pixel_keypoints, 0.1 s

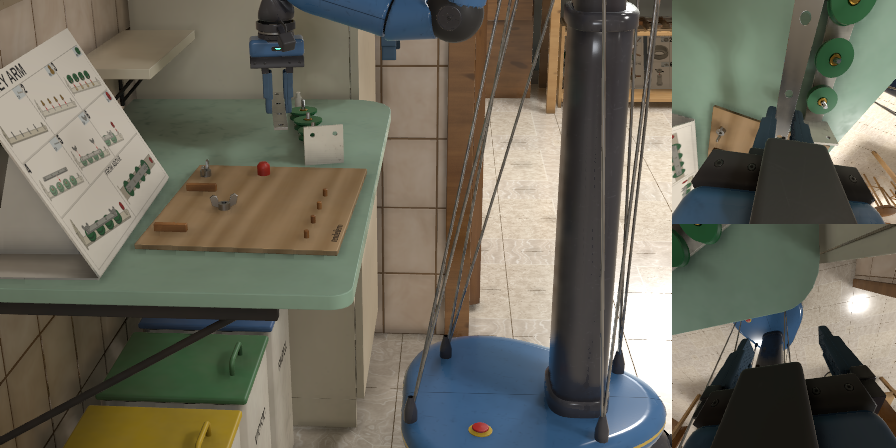R 113 -360 2194, 3 93 36, 13 -36 92, 94. L -104 -214 1928, 2 93 36, 100 -4 7, 24. Base. Camera 597, -2 -93 -36

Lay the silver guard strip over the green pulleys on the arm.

R553151500 L456213529467309529449310529 B500500500
